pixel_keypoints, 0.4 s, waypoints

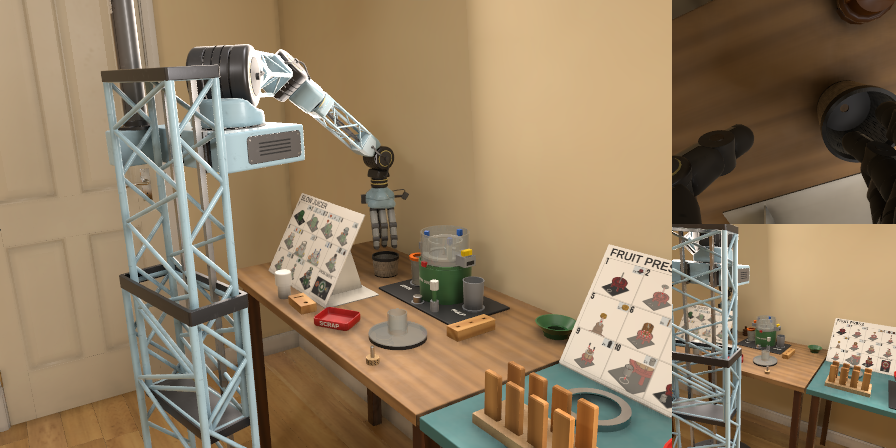R 158 41 2151, 5 97 25, 10 25 -96, 80, tips 0 -39 175, 30 88 178, 0 64 178, -30 88 178. Camera 707, -5 -97 -25

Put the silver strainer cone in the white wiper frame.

R543482504541526502546537507t500500500i500500500m500500499r500500500
